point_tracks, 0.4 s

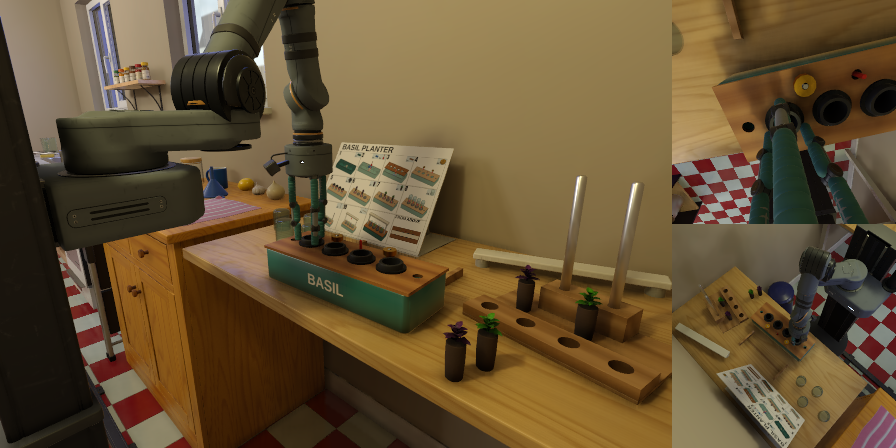R -55 24 869, 1 96 28, 98 5 -21, 46. Base. Camera 370, -2 -96 -28
0: (308.6, 180.5, 0.835)
1: (296.4, 232.8, 0.876)
2: (324.7, 234.4, 0.862)
base: (0.000, 0.000, 0.000)

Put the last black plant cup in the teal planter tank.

0: (308.6, 182.1, 0.835)
1: (296.9, 234.3, 0.876)
2: (324.3, 235.8, 0.863)
